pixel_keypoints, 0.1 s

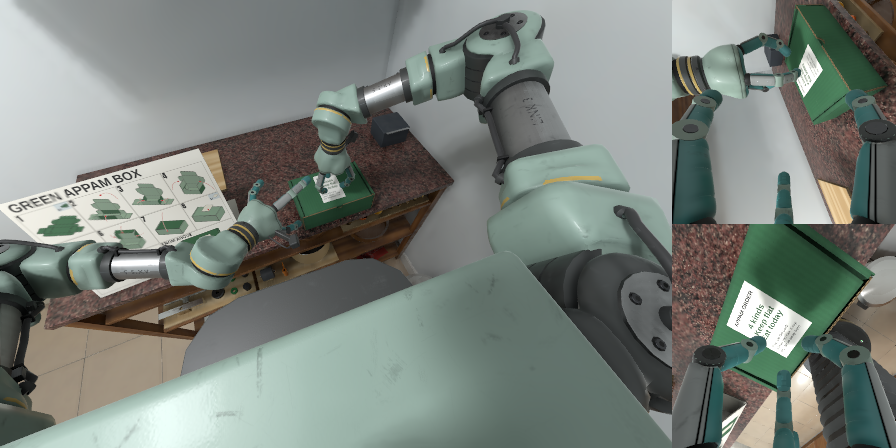R -13 -125 677, -4 42 91, 37 85 -38, 47, tips 0 -31 147, 27 16 146, -27 16 147. L -123 -67 565, 38 -57 73, 22 82 52, 142, tips 0 82 146, 71 -41 146, -71 -41 146. Base. Head -20 59. Camera 1481, 0 -51 -86

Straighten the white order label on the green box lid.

R496395499491426497498448502t500500500i500500501m500501500 L421500497t500500500i500500500m500500500 B500500500
